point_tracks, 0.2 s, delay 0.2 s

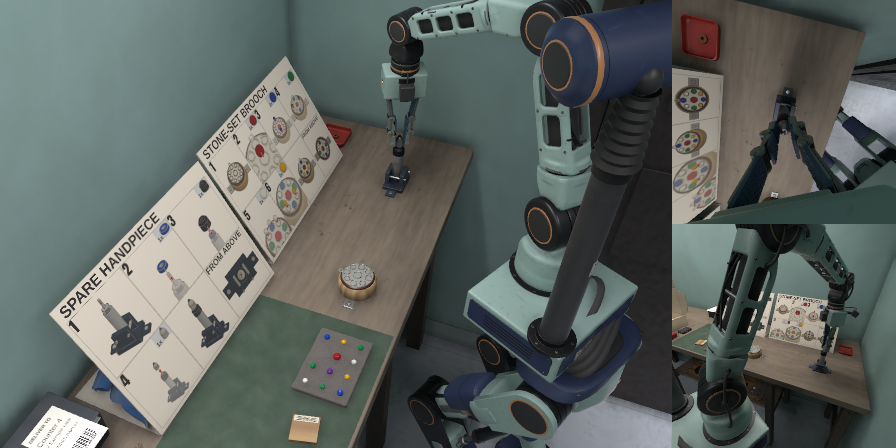R 151 -208 1559, 0 73 69, 100 -6 6, 19. Camera 1914, 0 -73 -69
0: (402.0, 91.9, 1.477)
1: (390.6, 135.9, 1.558)
2: (406.7, 135.1, 1.560)

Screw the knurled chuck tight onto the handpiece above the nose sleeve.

0: (402.2, 92.0, 1.476)
1: (395.4, 133.7, 1.564)
2: (401.6, 137.4, 1.554)
